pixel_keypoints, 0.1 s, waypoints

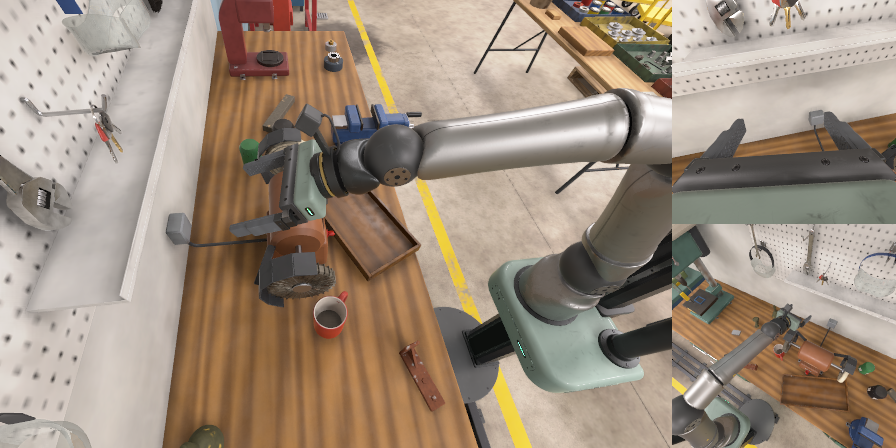R -133 -41 462, -93 21 30, 0 -83 56, 106. Camera 802, 7 -55 -83

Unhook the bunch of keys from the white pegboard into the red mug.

R467403467376473432394379437
